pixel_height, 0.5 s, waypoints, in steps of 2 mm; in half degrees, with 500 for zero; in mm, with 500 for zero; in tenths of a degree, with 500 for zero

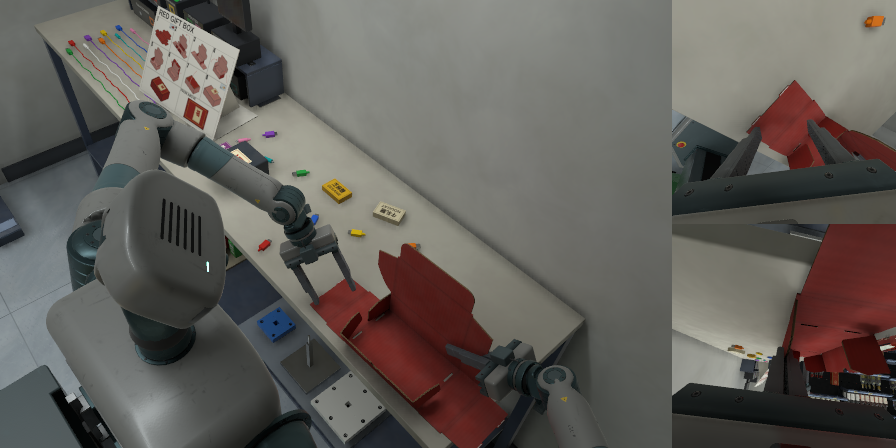R 268 1092 659, -58 50 64, -74 0 -67, 3. L 2 1107 823, 41 87 -27, 91 -38 15, 85. Base. Camera 1988, 1 73 69, 100 -1 0

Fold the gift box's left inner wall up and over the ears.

R453348447500500500498 L311282440461441531519 B500500500
